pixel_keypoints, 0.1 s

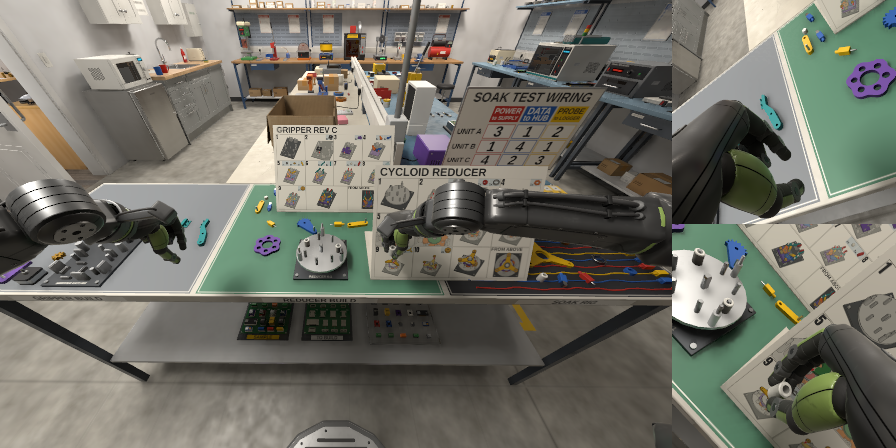R 134 62 529, 1 76 65, -29 -62 72, 7, tips 15 35 125, 24 58 125, 6 57 125, -10 43 56, -22 42 51. L -344 60 489, 0 74 67, 13 66 -74, 12, tips 15 -28 125, 15 -66 126, 6 -44 74, -10 -40 66, -21 -39 59. Base. Head 0 41. Camera 1400, 0 -75 -66

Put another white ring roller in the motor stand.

R538474520534538524531530513t501509497i499496499m499496498r500500500l500500500 L312475499341546505344533495t500500500i500500500m500500499r500500500l500500500 B500500500 E500500
